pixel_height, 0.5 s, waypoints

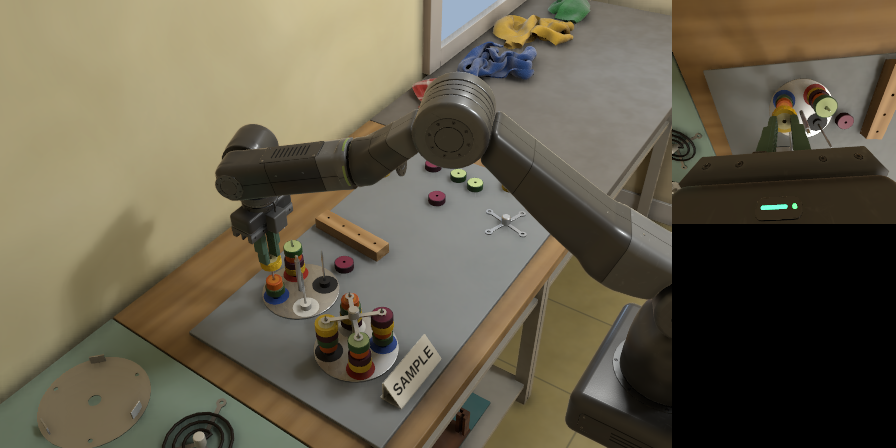R -179 861 977, 0 100 0, 60 0 80, 18. Base. Camera 983, -4 63 77, 100 6 0

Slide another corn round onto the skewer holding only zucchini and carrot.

R271269081 B500500500
